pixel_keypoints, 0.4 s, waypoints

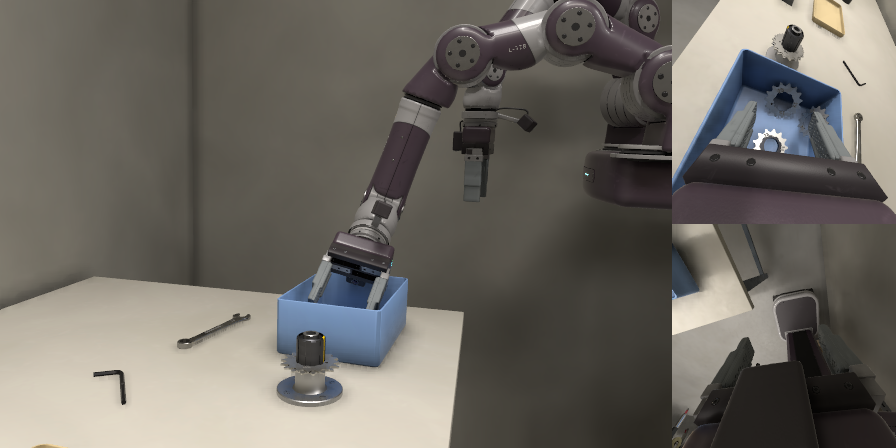R 265 -59 1121, -3 99 15, 35 -13 93, 94. L 7 122 866, -33 69 -64, -94 -27 19, 74. Camera 308, 3 -99 -15

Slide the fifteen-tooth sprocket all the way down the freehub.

R641357500633456500641449500 L518564462465649464524669453
